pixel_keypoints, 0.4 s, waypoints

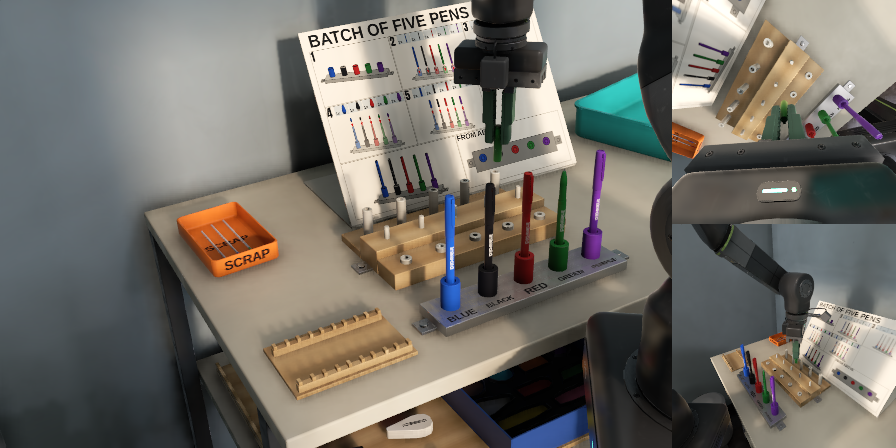R 218 -122 1032, 7 88 47, 92 12 -37, 10. Camera 550, -7 -88 -47

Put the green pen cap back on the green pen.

R704201411692346410708344422
